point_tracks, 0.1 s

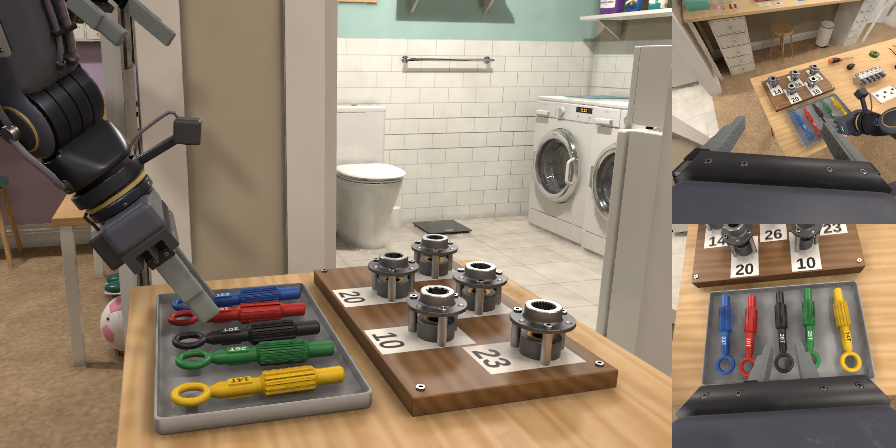R -132 75 640, 51 78 36, 28 25 -93, 32. L -240 -235 804, 77 64 -1, -23 26 -94, 110. Camera 288, 1 -97 -24
0: (124.2, 202.4, 0.597)
1: (198.6, 290.0, 0.664)
2: (203.2, 308.7, 0.616)
10: (66.4, -29.3, 0.806)
11: (111.3, 31.7, 0.743)
12: (165.3, 33.6, 0.865)

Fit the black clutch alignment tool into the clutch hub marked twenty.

0: (124.2, 206.3, 0.603)
1: (199.3, 293.1, 0.668)
2: (203.1, 311.4, 0.620)
10: (66.1, -29.5, 0.805)
11: (111.1, 31.6, 0.743)
12: (165.2, 33.4, 0.865)
